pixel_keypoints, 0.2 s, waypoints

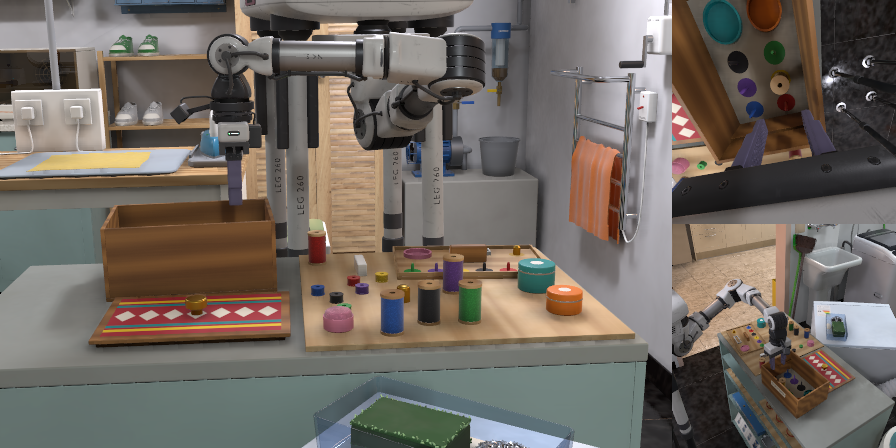R -165 -48 1348, 1 97 23, -14 -22 96, 46. Base. Camera 390, -2 -97 -23

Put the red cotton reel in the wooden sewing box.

R426331500429446499427435503 B500500500
